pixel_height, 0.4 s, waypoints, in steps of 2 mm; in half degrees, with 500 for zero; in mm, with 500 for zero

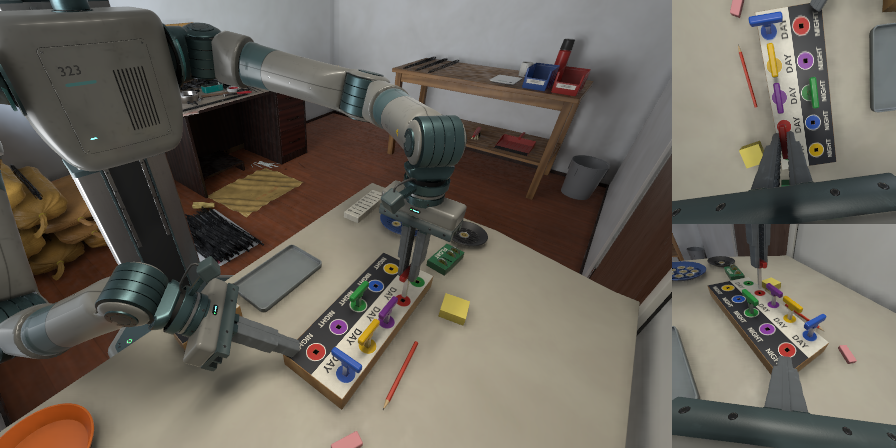R -75 511 333, 77 63 10, 13 0 -99, 0. L 141 444 452, 0 100 0, -79 0 61, 11. Camera 1343, 0 59 80, 100 -1 0

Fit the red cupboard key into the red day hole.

R289348413500500500501 L408272447500499499489
